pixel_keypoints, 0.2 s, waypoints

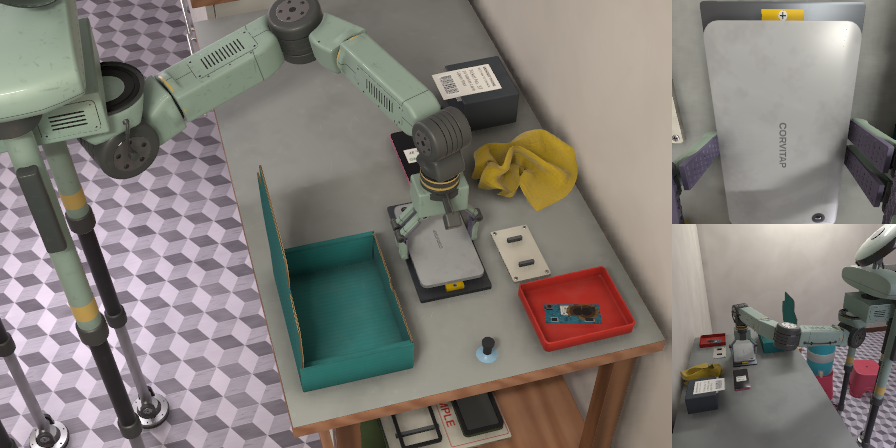R 173 30 1714, 5 68 73, -98 19 -12, 112. Base. Camera 1303, -5 -68 -73

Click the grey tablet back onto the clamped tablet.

R601440492639504493559527493 B499500500
